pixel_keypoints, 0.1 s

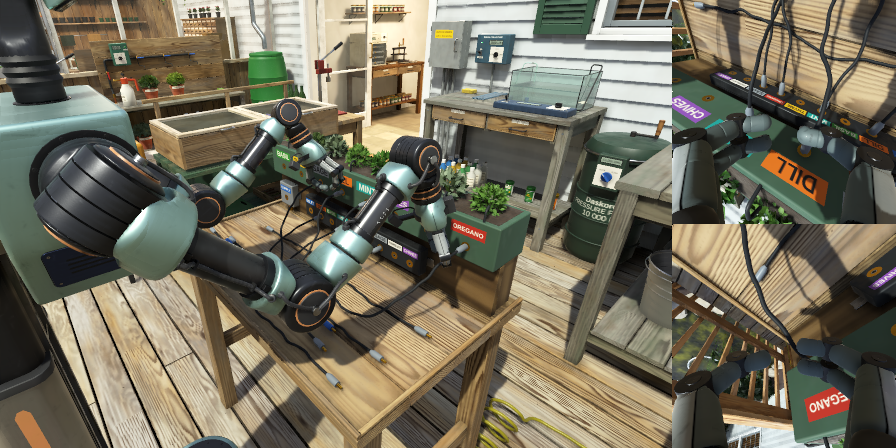R 223 67 811, 35 80 49, 2 -53 85, 24, tips 0 -21 129, 12 20 130, -12 20 130. L -11 -96 1081, 50 81 30, -65 13 75, 24, tips 0 21 129, 12 -20 130, -12 -20 130. Base. Camera 629, -3 -88 -47

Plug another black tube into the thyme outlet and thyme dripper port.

R586482496603561496601544488t500500500i500500500m500500500 L466393508481450515494444516t500500500i500499500m500500500 B500500500
